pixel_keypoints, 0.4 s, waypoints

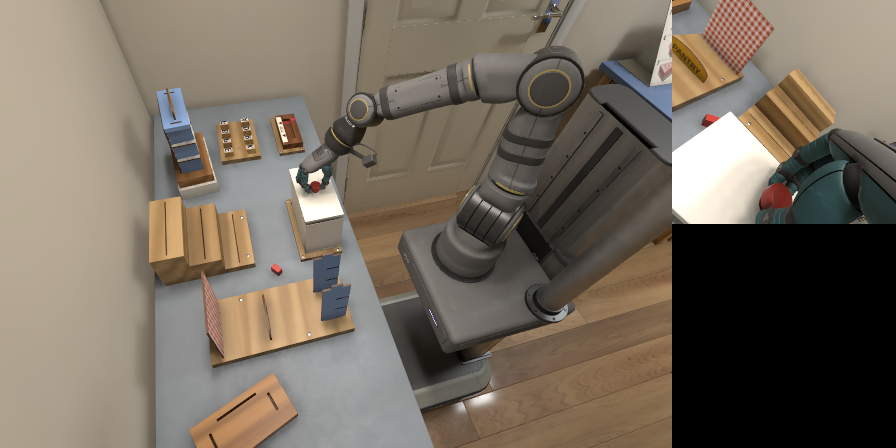R -47 -86 863, -4 57 82, -97 19 -18, 19, tips 12 23 105, 18 55 106, 3 55 106. Base. Camera 810, 5 -59 -81

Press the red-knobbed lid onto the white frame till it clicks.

R479389507484445504474447508t500508498i499495499m501496499 B500500500
